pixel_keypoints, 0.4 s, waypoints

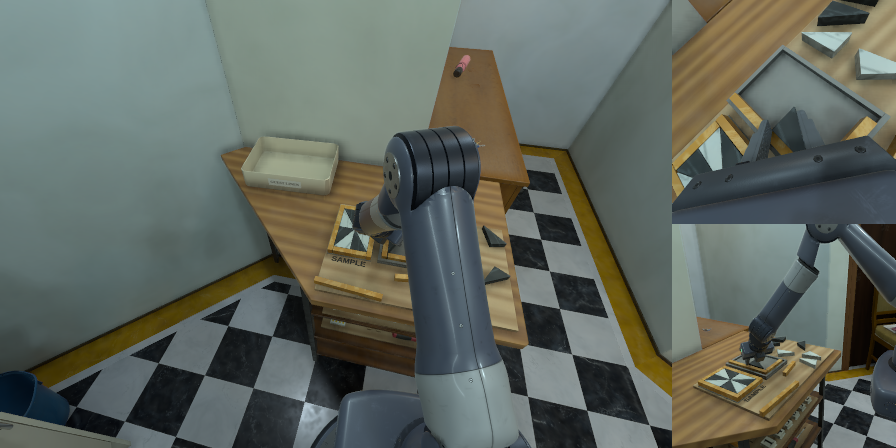R 178 25 900, 46 17 87, 70 53 -47, 39. Base. Camera 750, 0 -65 -76

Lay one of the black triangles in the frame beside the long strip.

R547501498549501503569521496 B500500500
